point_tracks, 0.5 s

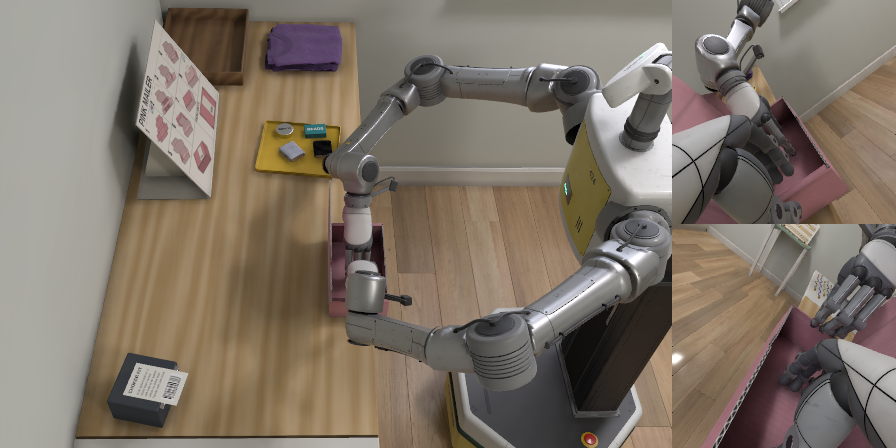R 60 88 1889, -4 65 76, -3 76 -65, 73, tips 12 7 134, 25 96 135, 7 98 135, -12 96 132. L 66 165 1744, -3 59 81, 1 81 -59, 28, tips 15 -28 133, 24 -73 135, 6 -73 135, -12 -73 131. Base. Camera 2292, 3 -65 -76
0: (362.6, 227.2, 1.798)
1: (359.6, 244.2, 1.919)
2: (359.3, 274.1, 1.858)
3: (0.012, 0.007, 0.134)
4: (0.025, 0.096, 0.135)
5: (0.007, 0.098, 0.135)
6: (-0.012, 0.096, 0.132)
10: (367.9, 267.1, 1.647)
11: (364.6, 305.0, 1.730)
12: (363.9, 286.6, 1.758)
13: (0.015, -0.028, 0.133)
14: (0.024, -0.073, 0.135)
15: (0.006, -0.073, 0.135)
16: (-0.012, -0.073, 0.131)
base: (0.000, 0.000, 0.000)

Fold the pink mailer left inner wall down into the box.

0: (362.3, 229.4, 1.806)
1: (359.6, 244.8, 1.931)
2: (359.5, 277.6, 1.863)
3: (0.010, 0.000, 0.134)
4: (0.025, 0.097, 0.136)
5: (0.007, 0.102, 0.135)
10: (367.0, 279.8, 1.629)
11: (363.9, 313.4, 1.720)
12: (363.3, 293.3, 1.745)
13: (0.015, -0.028, 0.134)
14: (0.025, -0.073, 0.135)
16: (-0.012, -0.074, 0.131)
base: (0.000, 0.000, -0.001)
